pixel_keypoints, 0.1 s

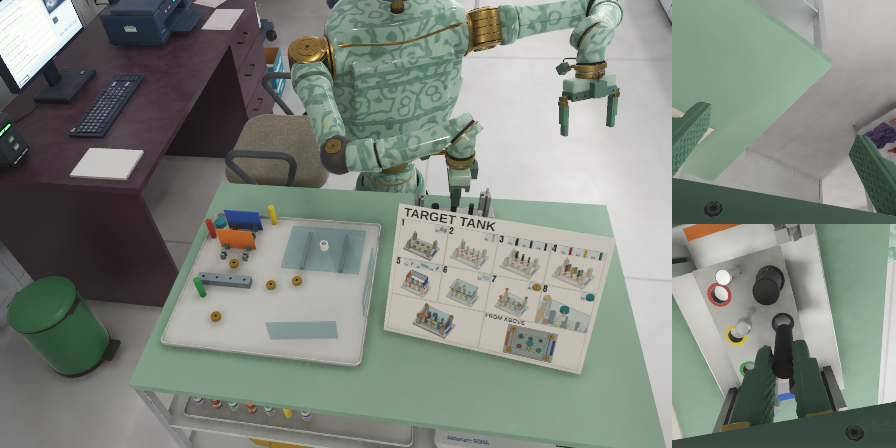R 300 -65 1330, 8 68 73, 7 -73 68, 15. L 614 -239 1287, 15 90 41, 97 -21 9, 110. Base. Camera 1056, -8 -68 -73

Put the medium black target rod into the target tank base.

R621411506617469509616461502 L751279500
